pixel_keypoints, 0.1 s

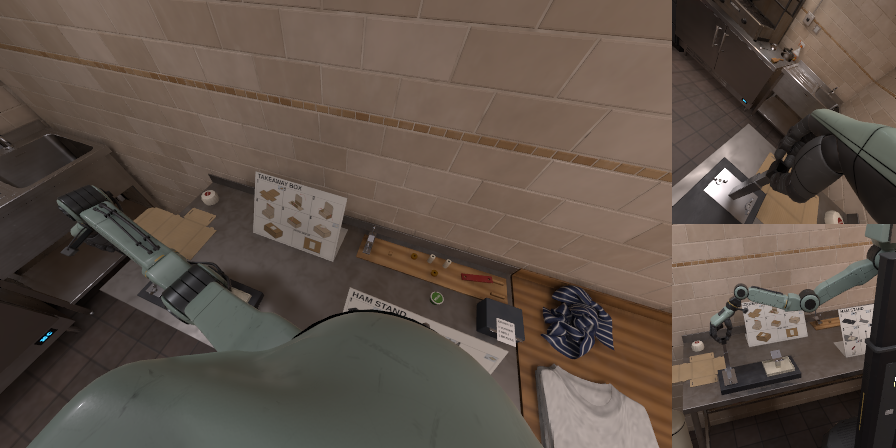R -688 72 705, 0 56 83, -97 -22 14, 20, tips 20 35 149, 31 74 149, 8 72 150, -14 52 67. Base. Head 24 53. Camera 898, 0 -60 -80

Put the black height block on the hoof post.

R248503506286536507280532504t502534487i497483494m499483492r500500500 B500500500
